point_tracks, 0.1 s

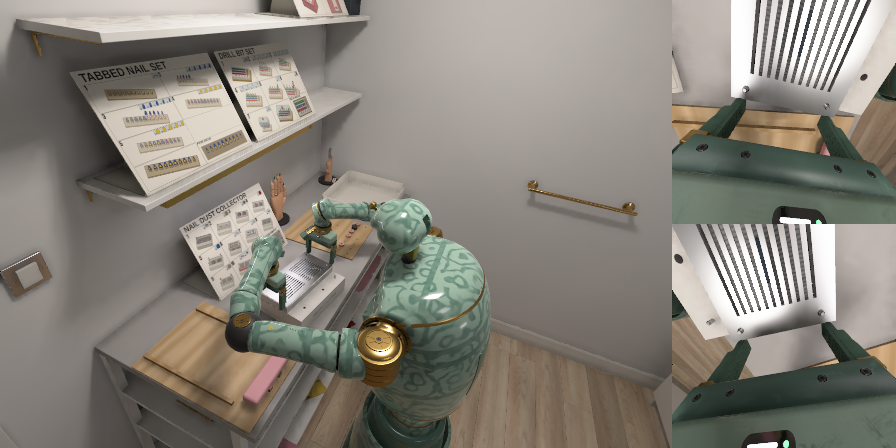R -62 125 1391, -8 84 54, -83 -36 43, 100. L -221 248 1183, -7 83 55, 83 35 -43, 101. Base. Camera 971, 7 -83 -55
0: (321.0, 229.6, 1.326)
1: (331.7, 261.1, 1.366)
2: (306.9, 249.0, 1.417)
10: (267.1, 270.2, 1.117)
11: (282.4, 305.9, 1.157)
12: (255.1, 289.9, 1.209)
base: (0.000, 0.000, 0.000)

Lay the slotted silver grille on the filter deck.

0: (320.5, 230.0, 1.323)
1: (331.1, 262.0, 1.359)
2: (306.2, 250.1, 1.411)
10: (268.5, 269.5, 1.119)
11: (284.2, 304.6, 1.161)
12: (257.0, 288.6, 1.213)
